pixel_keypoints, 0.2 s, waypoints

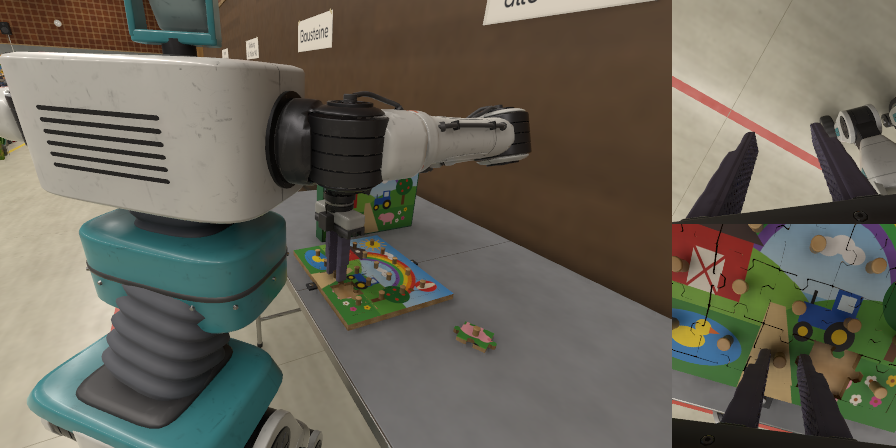R 1 116 795, -4 92 39, 58 34 -74, 30. L -480 -48 883, -4 91 40, 91 20 -37, 58. Base. Camera 458, 4 -92 -40

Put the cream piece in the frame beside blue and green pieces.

R504487482494547497512568468 L313406500 B500500500
